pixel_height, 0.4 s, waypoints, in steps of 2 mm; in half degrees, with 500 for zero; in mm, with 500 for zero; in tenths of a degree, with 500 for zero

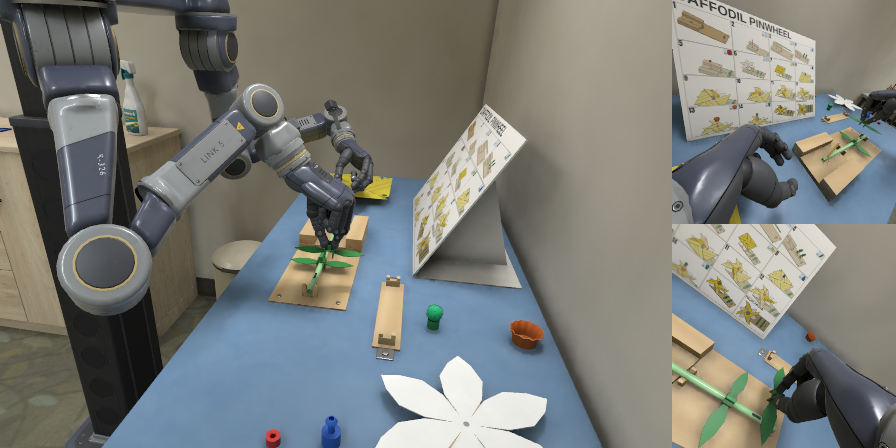R -2 310 651, 1 100 0, 99 -1 -17, 0, tips 15 38 124, 17 54 126, 7 45 63, -10 43 56, -22 42 51. L 36 326 1007, -33 62 -72, -91 0 42, 26, tips 15 -26 125, 24 -68 125, 6 -67 125, -10 -41 66, -21 -39 60. Base. Camera 1182, 1 39 92, 100 -3 0

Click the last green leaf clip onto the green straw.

R315253422499500501501t502509497i501491497m500499501r500500500l500500500 L346183428502500499499t500500500i500500501m500500500r500501499l500500500 B500500500
